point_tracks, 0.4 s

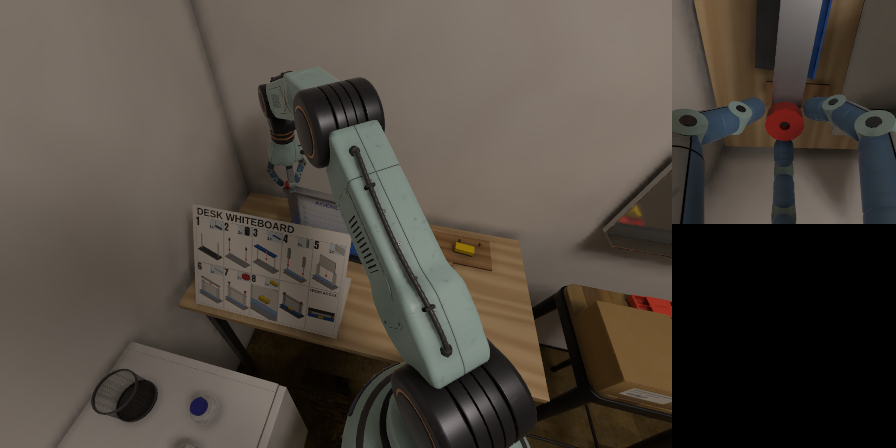R -136 -120 873, 0 67 75, -67 55 -50, 37, tips 0 -26 146, 23 13 147, -23 13 147. Base. Camera 805, 0 -66 -75
0: (283.7, 147.1, 0.784)
1: (295.9, 177.5, 0.887)
2: (281.5, 186.8, 0.859)
3: (0.000, -0.026, 0.146)
4: (0.023, 0.013, 0.147)
5: (-0.023, 0.013, 0.147)
base: (0.000, 0.000, 0.000)

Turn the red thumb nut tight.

0: (283.6, 147.1, 0.783)
1: (289.3, 175.7, 0.892)
2: (288.3, 188.4, 0.855)
4: (0.022, 0.014, 0.147)
5: (-0.022, 0.013, 0.147)
